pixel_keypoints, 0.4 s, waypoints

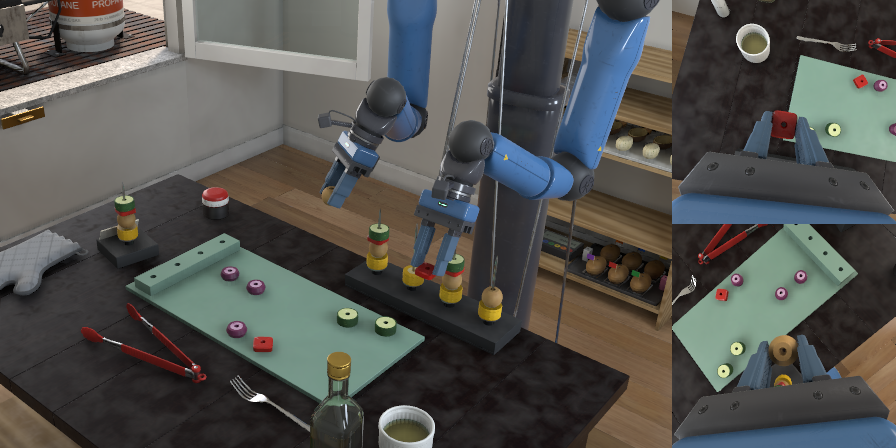R -8 -57 1731, -47 84 28, -33 -46 82, 38. L 162 71 1514, -31 95 9, -79 -31 52, 34. Base. Camera 993, 2 -87 -48

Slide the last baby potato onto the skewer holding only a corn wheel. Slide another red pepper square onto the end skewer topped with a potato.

R594383485581477479561463470 L675430538642517536666530539 B500500500
